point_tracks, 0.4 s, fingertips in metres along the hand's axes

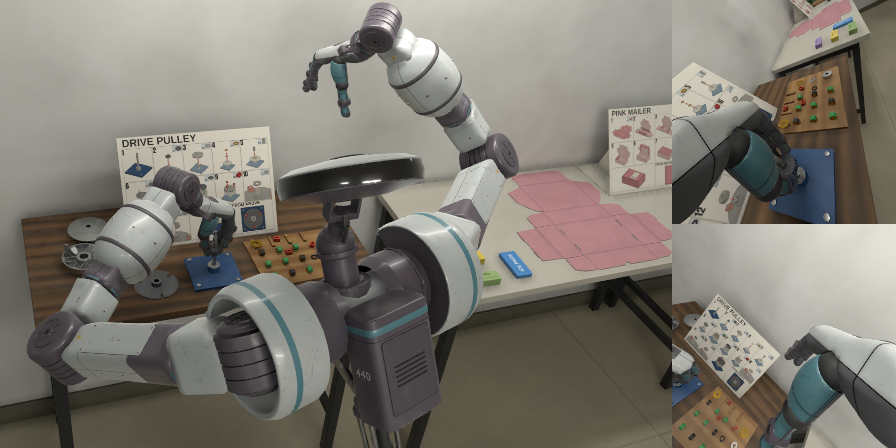R -22 -308 1844, -14 80 59, -62 -53 58, 119, tips 21 -14 152, 30 130 154, 6 130 155. L -310 53 1949, -12 81 58, -58 41 -70, 33, tips 22 -30 153, 31 -83 155, 6 -84 154. Camera 1326, 13 -80 -59
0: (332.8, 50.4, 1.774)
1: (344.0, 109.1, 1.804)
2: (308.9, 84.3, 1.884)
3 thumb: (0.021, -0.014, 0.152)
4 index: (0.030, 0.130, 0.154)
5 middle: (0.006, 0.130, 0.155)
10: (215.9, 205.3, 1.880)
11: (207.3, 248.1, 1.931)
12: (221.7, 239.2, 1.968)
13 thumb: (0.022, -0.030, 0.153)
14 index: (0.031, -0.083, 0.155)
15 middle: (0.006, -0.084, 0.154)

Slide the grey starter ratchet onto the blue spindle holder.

0: (332.9, 50.4, 1.774)
1: (344.1, 109.1, 1.804)
2: (309.0, 84.3, 1.884)
10: (215.4, 219.2, 1.905)
11: (208.9, 259.8, 1.961)
12: (219.2, 253.3, 1.987)
13 thumb: (0.024, -0.047, 0.149)
14 index: (0.030, -0.072, 0.152)
15 middle: (0.006, -0.079, 0.153)
